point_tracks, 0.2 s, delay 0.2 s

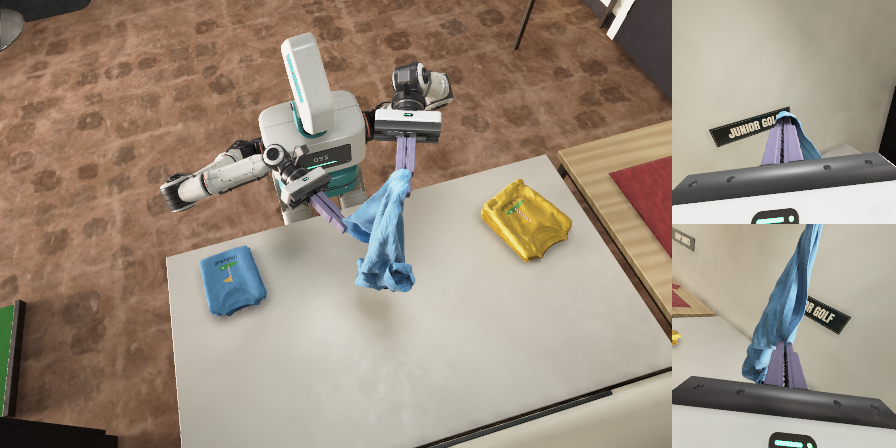R 20 5 1057, 67 69 -26, -70 48 -53, 3. L 129 -66 815, -10 93 -35, -99 -7 11, 2. Base. Camera 1344, -7 -49 -87
0: (310.9, 192.4, 1.088)
1: (346.1, 222.8, 1.063)
2: (339.7, 227.4, 1.051)
10: (405.7, 134.4, 0.857)
11: (397.0, 188.1, 0.816)
12: (408.6, 188.8, 0.813)
base: (0.000, 0.000, 0.000)

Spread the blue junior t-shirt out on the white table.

0: (295.5, 194.1, 1.058)
1: (330.1, 227.6, 1.038)
2: (323.1, 231.4, 1.020)
10: (412.5, 137.0, 0.855)
11: (406.3, 192.1, 0.817)
12: (417.2, 192.5, 0.815)
